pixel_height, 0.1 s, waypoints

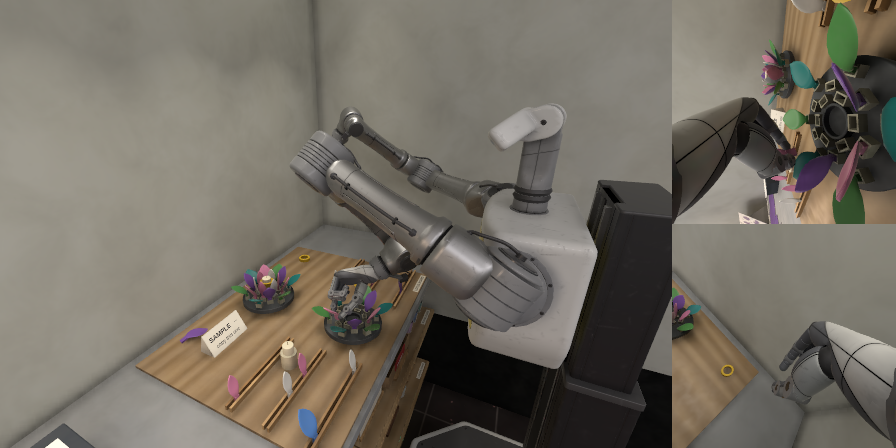R -55 312 1234, 1 100 0, -98 1 21, 10, tips 16 32 134, 17 68 135, 7 48 80, -11 44 71. L -14 544 714, -46 69 -56, 80 4 -60, 2, tips 16 -36 134, 18 -60 135, 7 -48 72, -11 -44 64. Base. Camera 641, -1 38 92, 100 3 0

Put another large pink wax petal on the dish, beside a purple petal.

R323176329500499500501t500499500i499500500m500500500r500500499 L339311081493536508498t500494499i501506498m500500500r500500500 B501500500
